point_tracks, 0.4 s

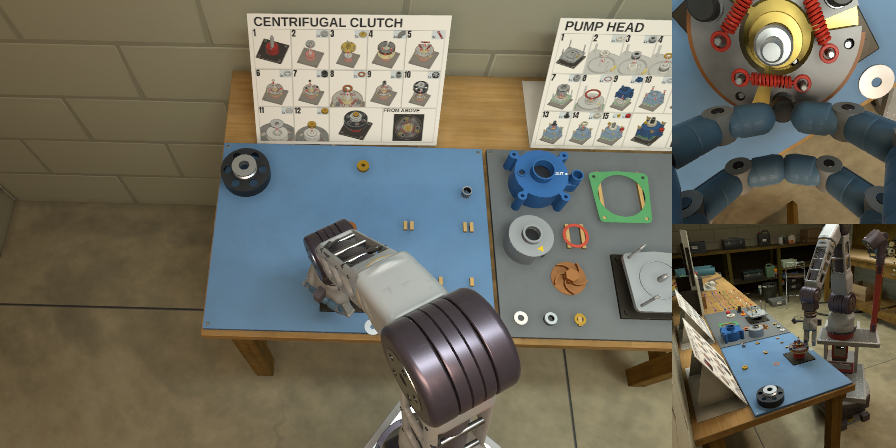R -3 141 1166, 0 40 91, 80 55 -24, 8, tips 18 -12 130, 18 12 131, -18 5 131, -18 -6 131. Base. Camera 1199, 0 -40 -92
0: (333.2, 275.0, 1.056)
1: (327.7, 290.7, 1.169)
2: (339.3, 299.0, 1.162)
3: (0.018, -0.012, 0.130)
4: (0.018, 0.012, 0.131)
5: (-0.018, 0.005, 0.131)
6: (-0.018, -0.006, 0.131)
base: (0.000, 0.000, 0.000)

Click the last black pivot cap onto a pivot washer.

0: (333.4, 276.0, 1.061)
1: (329.5, 292.8, 1.173)
2: (337.7, 298.6, 1.168)
3: (0.018, -0.008, 0.128)
4: (0.018, 0.006, 0.128)
5: (-0.018, -0.002, 0.127)
6: (-0.018, 0.001, 0.127)
